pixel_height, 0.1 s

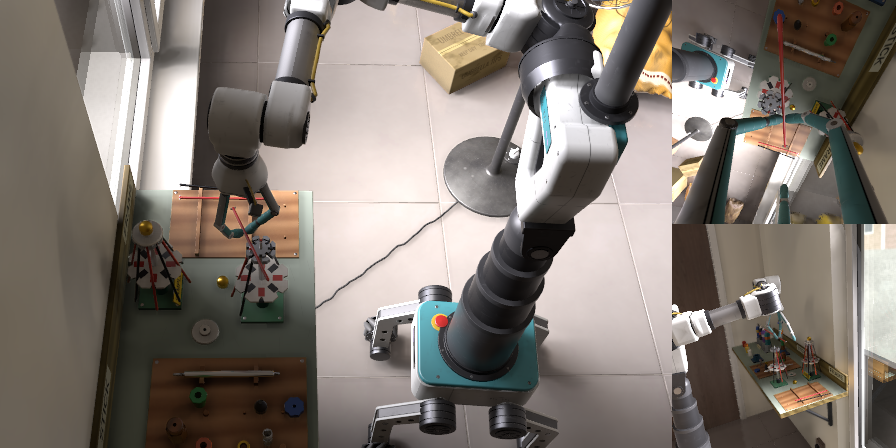R -85 1211 749, 0 100 -1, -99 0 16, 81, tips 0 -8 199, 7 4 200, -108 63 186. Base. Camera 1493, 5 84 53, 100 -6 0

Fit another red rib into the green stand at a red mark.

R255254285488537497485t500504499i496494498m500500500 B500500500
